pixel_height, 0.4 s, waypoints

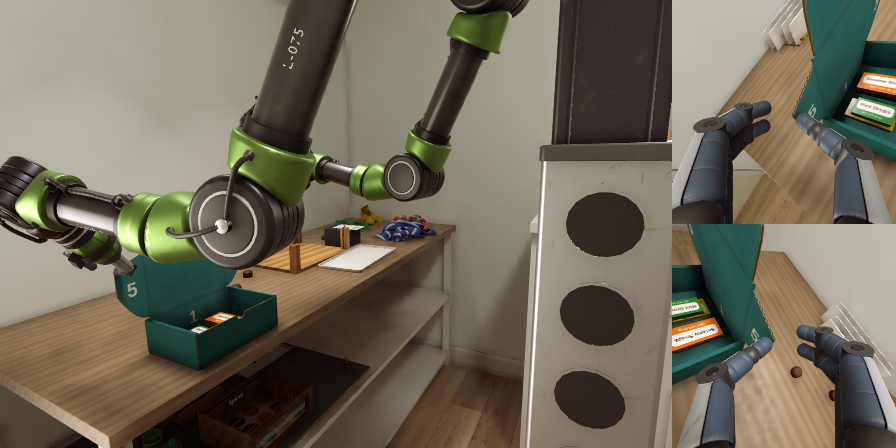R -242 199 1049, -83 54 -12, -41 -45 79, 27, tips 0 -22 145, 12 22 146, -12 22 146. L -428 201 739, -28 54 79, 89 45 1, 28, tips 0 23 145, 12 -22 146, -12 -22 146. Base. Camera 407, -1 18 98, 100 3 0

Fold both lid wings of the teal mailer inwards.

R236241178493488489488t500505500i500493500m500493500 L122275177493512489488t500493500i500507500m500506500 B500500500
